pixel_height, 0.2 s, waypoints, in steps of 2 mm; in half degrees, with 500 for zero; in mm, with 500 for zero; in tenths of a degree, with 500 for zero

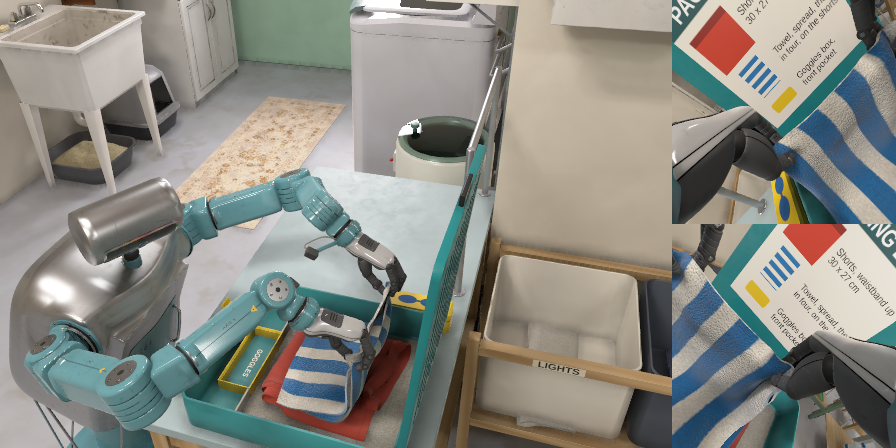R 4 922 856, 22 97 -8, 96 -23 -18, 0, tips 20 45 122, 21 61 126, 4 54 124. L 73 922 1058, 22 97 -7, -88 23 41, 1, tips 16 -43 121, 16 -60 125, 4 -59 125. Base. Camera 1893, -2 57 82, 100 4 0

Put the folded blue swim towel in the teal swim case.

R358364483500501499500t500528485i499474489m501492497 L387293483500500499499t503476488i504523490m501511495 B500500500
